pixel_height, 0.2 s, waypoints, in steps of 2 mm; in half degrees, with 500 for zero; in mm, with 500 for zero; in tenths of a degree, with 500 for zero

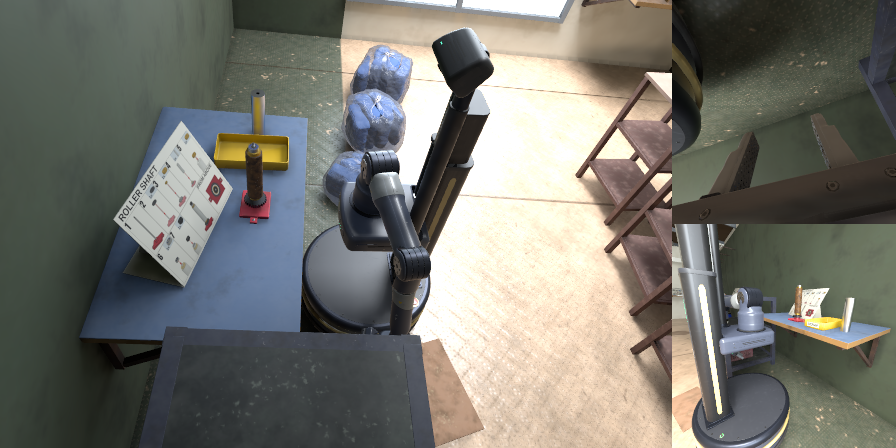R 220 1592 728, -70 71 13, -18 1 -98, 56. Base. Camera 1938, 9 77 64, 99 -11 0

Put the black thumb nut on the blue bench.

R345350162 B500500500
